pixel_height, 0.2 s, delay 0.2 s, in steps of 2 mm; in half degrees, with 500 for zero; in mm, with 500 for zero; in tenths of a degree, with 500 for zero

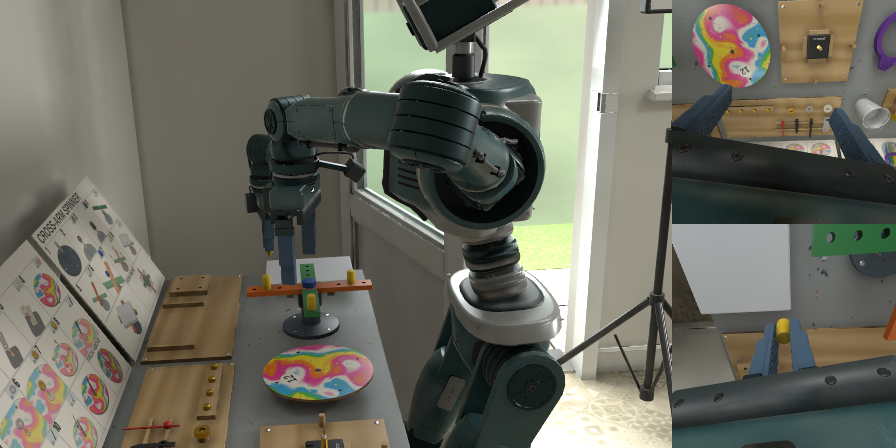R -166 557 1574, -2 100 0, 24 0 -97, 14. L -67 399 1048, 0 100 0, -20 0 -98, 110. Base. Camera 1507, -1 31 95, 100 3 0

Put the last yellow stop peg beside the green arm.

R300243479500500499486 L299259554
